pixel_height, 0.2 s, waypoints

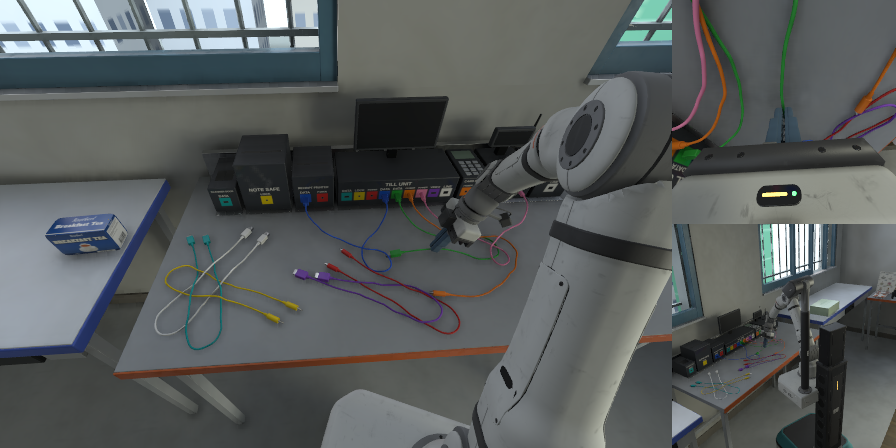R 259 572 476, -35 94 1, -2 0 -100, 2. Base. Head 17 46. Camera 603, 0 72 70, 100 0 0

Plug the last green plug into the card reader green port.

R446247032500501500498 B500500500
